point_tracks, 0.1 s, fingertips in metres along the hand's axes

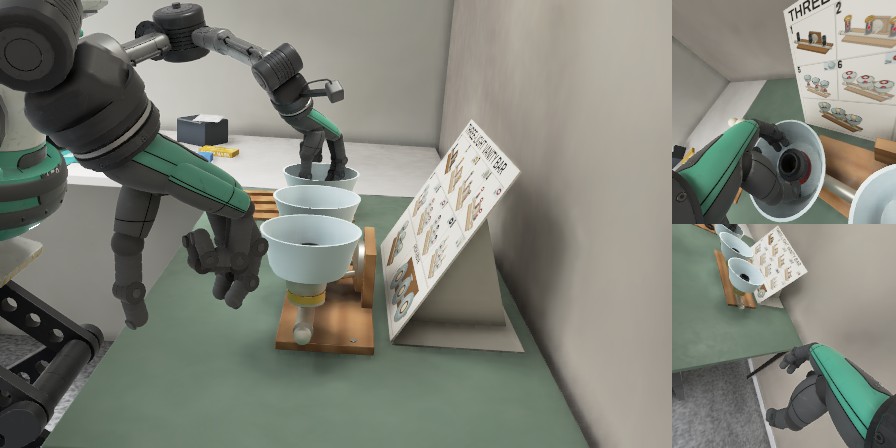R -114 55 548, -5 96 29, 75 -15 64, 62, tips 14 8 124, 23 85 125, 6 85 126, -10 40 66, -22 39 60. L -27 -74 1261, -6 96 29, -61 20 -77, 54, tips 15 -12 124, 24 -81 126, 6 -81 126, -10 -40 66, -21 -39 60. Base. Camera 457, 6 -95 -30
0: (182.5, 138.3, 0.513)
1: (133.2, 308.6, 0.522)
2: (229.5, 284.9, 0.575)
3 thumb: (0.014, 0.008, 0.124)
4 index: (0.023, 0.085, 0.125)
5 middle: (0.006, 0.085, 0.126)
6 ring: (-0.010, 0.040, 0.066)
7 little: (-0.022, 0.039, 0.060)
10: (323.2, 110.7, 1.226)
11: (305.8, 183.4, 1.233)
12: (332.6, 176.9, 1.290)
13 thumb: (0.015, -0.012, 0.124)
14 index: (0.024, -0.081, 0.126)
15 middle: (0.006, -0.081, 0.126)
16 ring: (-0.010, -0.040, 0.066)
17 little: (-0.021, -0.039, 0.060)
base: (0.000, 0.000, 0.000)

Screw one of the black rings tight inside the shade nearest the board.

0: (182.5, 138.8, 0.514)
1: (133.1, 309.1, 0.522)
2: (229.6, 285.3, 0.575)
3 thumb: (0.015, 0.008, 0.124)
6 ring: (-0.010, 0.041, 0.065)
7 little: (-0.021, 0.039, 0.060)
10: (323.5, 111.3, 1.226)
11: (315.1, 185.6, 1.227)
12: (322.9, 175.8, 1.297)
14 index: (0.024, -0.080, 0.126)
15 middle: (0.006, -0.082, 0.126)
17 little: (-0.021, -0.039, 0.059)
